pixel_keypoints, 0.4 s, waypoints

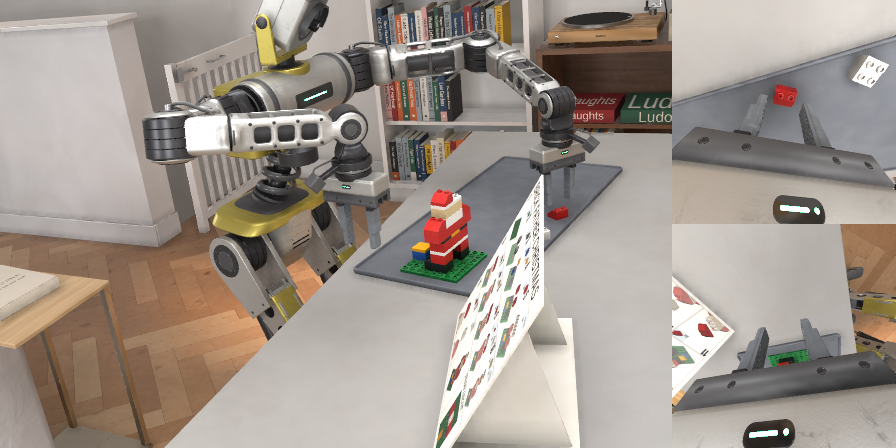R 46 26 1398, 13 92 38, -79 -13 60, 46. L 481 -60 1717, 12 92 38, -90 26 -34, 46. Base. Camera 717, -13 -91 -38

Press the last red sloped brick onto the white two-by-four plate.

L718388503707472502731461502
